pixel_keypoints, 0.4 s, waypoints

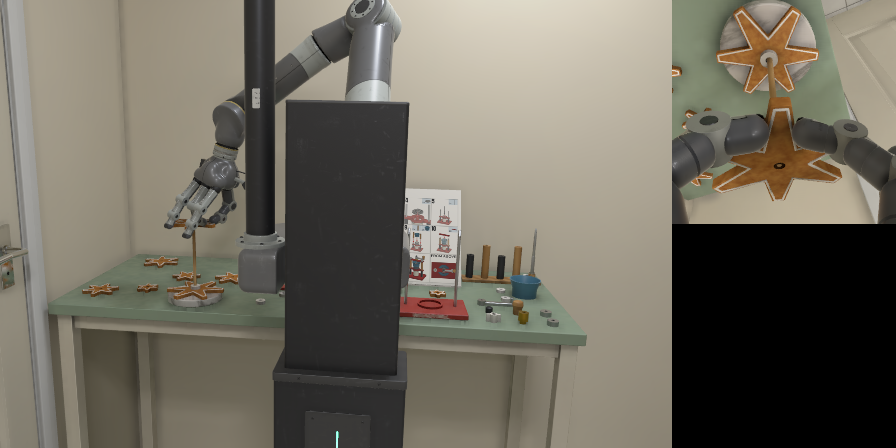R -326 0 1429, -29 93 22, -50 5 -87, 14, tips 0 -22 158, 30 93 177, 0 16 161, -30 95 176. Base. Camera 491, 2 -98 -19

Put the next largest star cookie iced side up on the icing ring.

R382455505373521501368522510t500509495i500501499m500486491r500500500 B500500500
